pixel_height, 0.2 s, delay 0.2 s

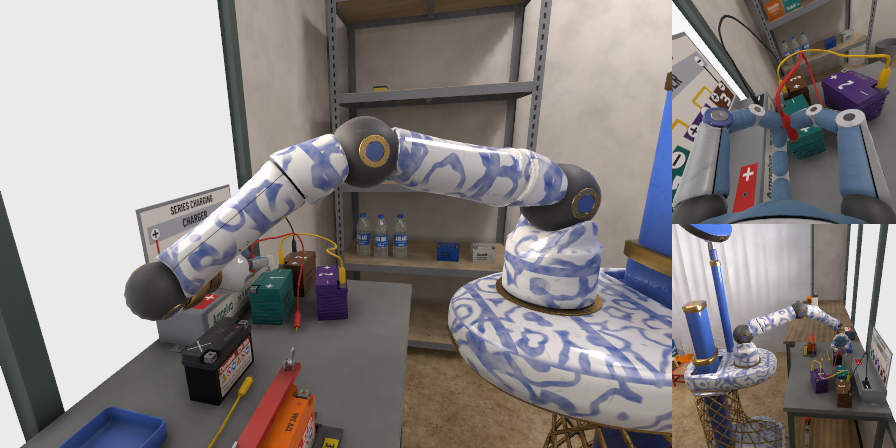R -176 236 641, 24 20 95, 58 76 -30, 7, tips 0 -11 130, 11 9 132, -9 -1 130. Base. Camera 393, -1 26 97, 100 4 0

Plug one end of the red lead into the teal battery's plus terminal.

R253260139500503501493t500507495i488485487m514504493 B500500500
